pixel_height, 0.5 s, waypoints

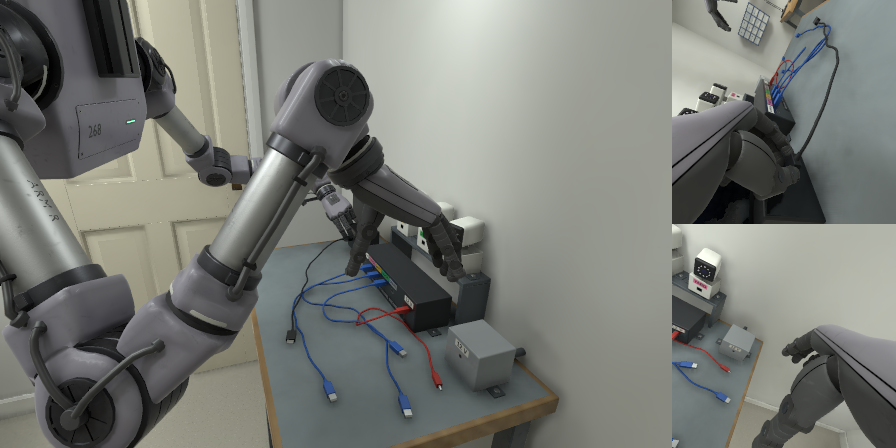R 80 219 407, 0 100 0, 99 0 11, 96, tips 15 -12 123, 26 105 124, 5 106 125, -16 106 122, -40 102 103. L 33 456 1049, 46 89 -6, -23 19 96, 12, tips 17 -33 124, 22 -62 126, 5 -58 126, -12 -43 56, -28 -40 51. Base. Camera 514, 0 37 93, 100 0 0

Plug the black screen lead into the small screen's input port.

R398263296500500500500 L348234058501499499488t503464482i498522491m500519489r500500500l500500500
